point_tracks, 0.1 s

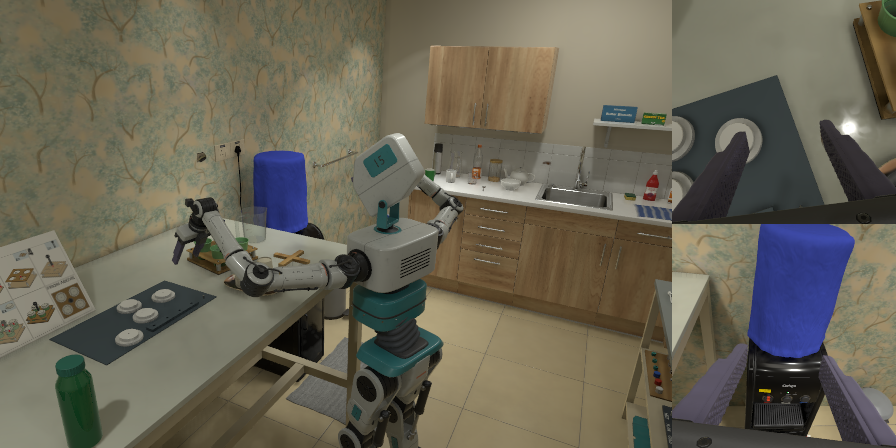R 112 -228 2366, -74 18 65, 60 -27 76, 74. L -533 115 1713, -44 65 63, 63 -27 72, 74. Base. Camera 1920, 2 -94 -34
0: (377.3, 170.4, 2.288)
1: (352.3, 178.5, 2.330)
2: (363.1, 174.7, 2.402)
10: (193.4, 233.9, 1.638)
11: (196.1, 251.2, 1.747)
12: (173.4, 259.7, 1.679)
base: (0.000, 0.000, 0.000)

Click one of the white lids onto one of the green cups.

10: (184.0, 246.4, 1.633)
11: (185.9, 264.2, 1.738)
12: (163.9, 273.6, 1.666)
